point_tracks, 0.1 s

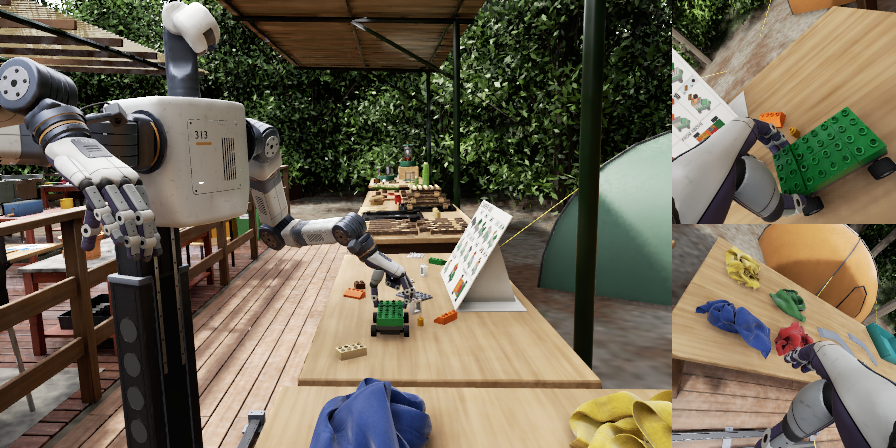R -273 26 643, 4 99 15, 88 4 -48, 96, tips 15 -12 123, 21 106 124, 4 106 125, -13 107 122, -28 104 102. L 145 207 1347, 4 99 15, -99 2 12, 57, tips 15 -10 125, 24 -82 125, 6 -82 125, -10 -43 56, -22 -41 51. Base. Camera 468, -4 -99 -15
0: (107.5, 147.5, 0.625)
1: (87.7, 241.4, 0.671)
2: (150.2, 246.7, 0.616)
3: (0.015, -0.012, 0.123)
4: (0.021, 0.106, 0.124)
5: (0.004, 0.106, 0.125)
6: (-0.013, 0.107, 0.122)
7: (-0.028, 0.104, 0.102)
10: (388.9, 257.0, 1.330)
11: (375.3, 301.6, 1.352)
12: (404.6, 301.5, 1.343)
13: (0.015, -0.010, 0.125)
14: (0.024, -0.082, 0.125)
15: (0.006, -0.082, 0.125)
16: (-0.010, -0.043, 0.056)
17: (-0.022, -0.041, 0.051)
base: (0.000, 0.000, 0.000)

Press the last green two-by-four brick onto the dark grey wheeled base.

0: (107.5, 147.6, 0.625)
1: (87.7, 241.4, 0.671)
2: (150.1, 246.7, 0.616)
10: (389.0, 260.0, 1.331)
11: (378.1, 304.5, 1.352)
12: (401.9, 304.5, 1.345)
13: (0.019, -0.056, 0.111)
14: (0.022, -0.056, 0.120)
15: (0.005, -0.059, 0.119)
17: (-0.021, -0.041, 0.052)
